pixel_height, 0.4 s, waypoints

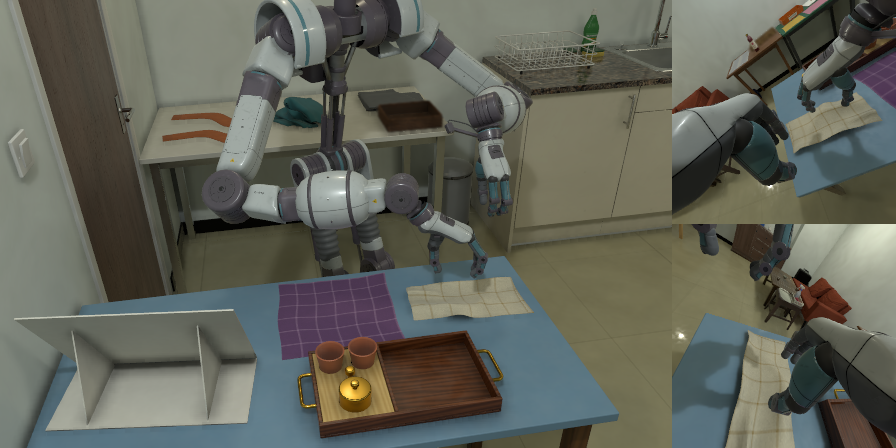R 271 843 1222, 10 99 -3, 96 -11 -26, 72, tips 21 12 153, 30 104 155, 6 104 154. L 379 742 1367, 0 100 0, -21 0 98, 45, tips 21 -25 153, 30 -90 155, 6 -91 154. Base. Camera 944, -2 50 87, 100 4 0

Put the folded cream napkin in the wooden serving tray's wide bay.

R469269102501456513499t500500500i500500500m500500500 L488203203500500500501t500500500i500500501 B500500500
